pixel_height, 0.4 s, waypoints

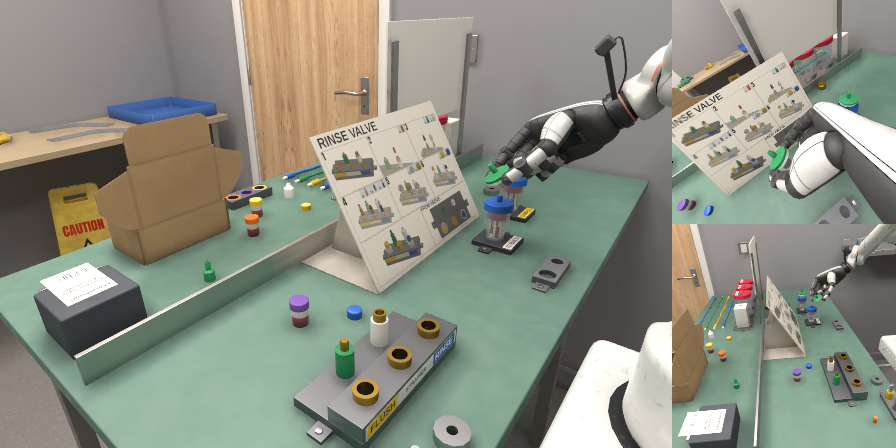R 299 271 780, -75 61 -23, -11 23 97, 25, tips 21 34 176, 21 98 178, 9 64 89, -14 60 79, -31 60 72. Base. Camera 452, -1 42 91, 100 3 0

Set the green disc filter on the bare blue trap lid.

R505164181505500552485t501512498i502488498m500500500r500500500l501500501 B500500500
